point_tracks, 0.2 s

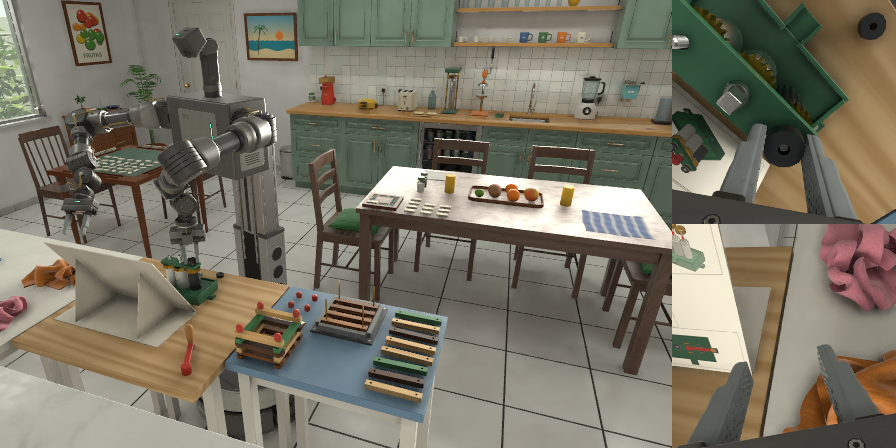R -941 26 1628, -3 93 -37, -100 -2 4, 52. L -498 122 1563, 0 92 40, 97 -9 21, 29. Base. Camera 880, -1 -92 -40
0: (81.3, 199.9, 1.672)
1: (83.2, 230.4, 1.627)
2: (63.7, 230.1, 1.630)
10: (186.0, 226.6, 1.514)
11: (198.0, 257.5, 1.568)
12: (183.3, 259.1, 1.558)
base: (0.000, 0.000, 0.000)

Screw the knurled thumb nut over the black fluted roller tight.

0: (81.1, 200.0, 1.672)
1: (83.1, 230.5, 1.626)
2: (63.6, 230.2, 1.629)
10: (186.2, 227.3, 1.516)
11: (193.3, 259.5, 1.561)
12: (188.2, 258.6, 1.567)
